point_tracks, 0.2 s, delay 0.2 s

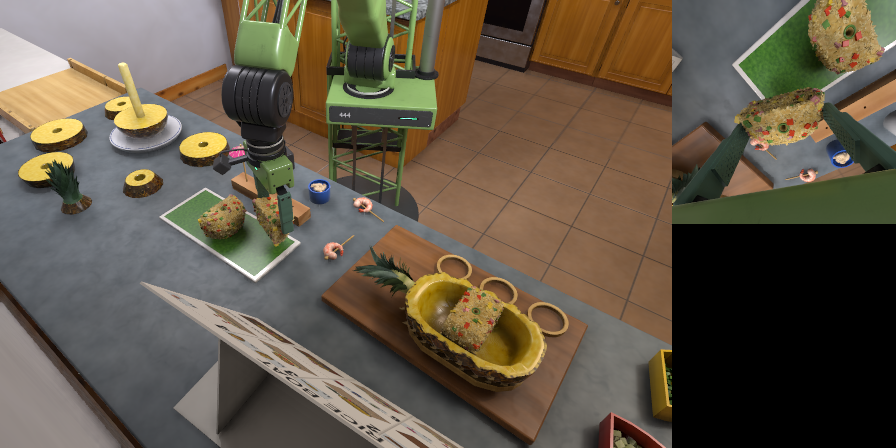R -120 -26 832, 1 73 69, -52 -58 63, 99. Base. Camera 650, -1 -73 -69
0: (266.8, 159.3, 0.750)
1: (287.4, 227.7, 0.795)
2: (261.8, 193.6, 0.869)
base: (0.000, 0.000, 0.000)

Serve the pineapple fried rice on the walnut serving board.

0: (270.1, 155.6, 0.736)
1: (290.3, 223.4, 0.786)
2: (264.0, 192.5, 0.852)
